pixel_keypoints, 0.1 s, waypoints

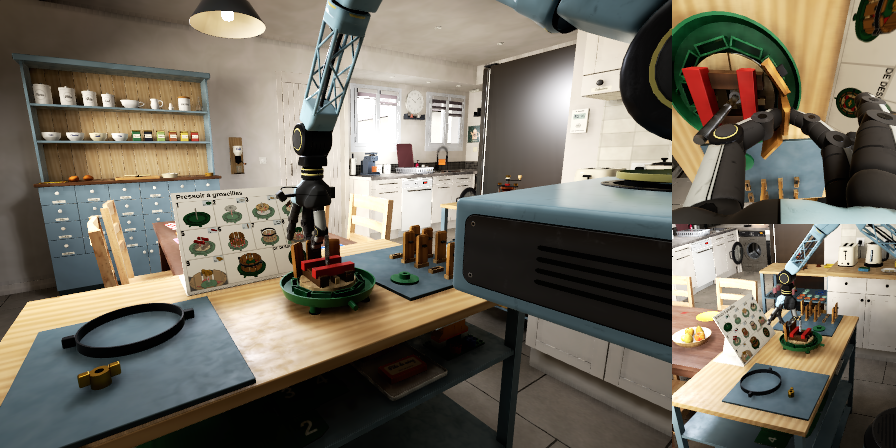R -64 51 943, -1 97 25, -47 -22 86, 3, tips 0 -13 174, 30 100 175, 0 13 177, -30 105 172. Camera 360, -2 -98 -19

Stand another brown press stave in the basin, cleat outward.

R476462501477527504476525497i500500500m500500501r500501499
